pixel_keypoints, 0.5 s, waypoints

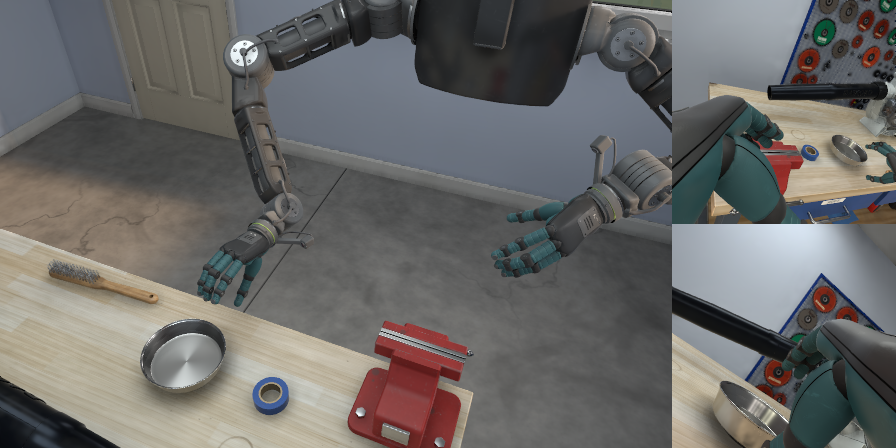R -204 139 967, -38 92 -10, -27 -22 -94, 83, tips 15 -2 124, 21 96 125, 4 96 125, -13 95 122. L 280 21 841, -76 23 61, 42 -54 73, 96, tips 15 12 123, 21 -106 124, 4 -106 125, -13 -107 122. Camera 813, 0 -76 -65

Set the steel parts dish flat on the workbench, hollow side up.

R425448471412545474385530465t500499500i500501500m500501499r500502500 L746492500
